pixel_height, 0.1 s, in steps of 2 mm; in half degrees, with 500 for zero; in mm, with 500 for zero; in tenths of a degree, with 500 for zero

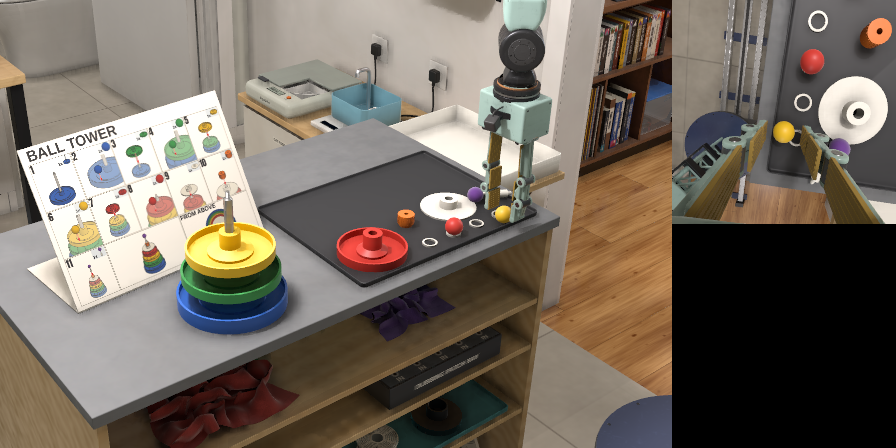R 356 979 1781, 1 100 0, -62 1 78, 56. Base. Camera 1888, 1 50 87, 100 -1 0

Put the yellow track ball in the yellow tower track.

R504205451500500501500 B500500500
